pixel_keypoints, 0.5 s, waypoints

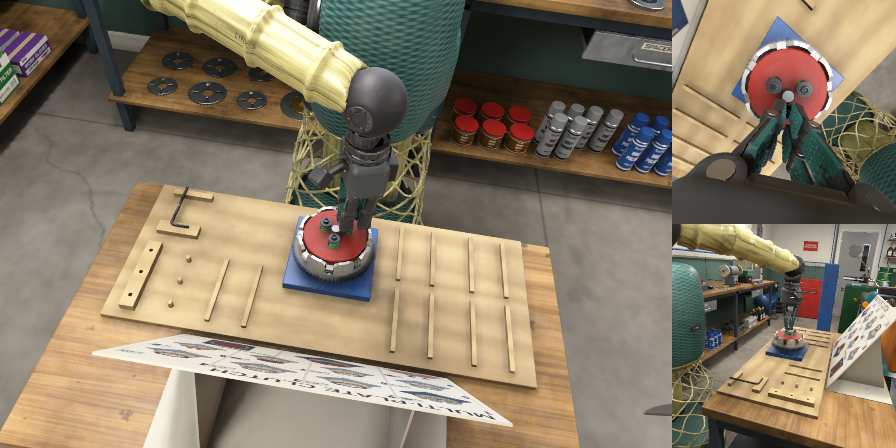R 30 -11 819, -8 62 78, -21 -78 60, 8. Camera 752, 8 -62 -78

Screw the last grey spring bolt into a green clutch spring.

R525416491511499497520490488
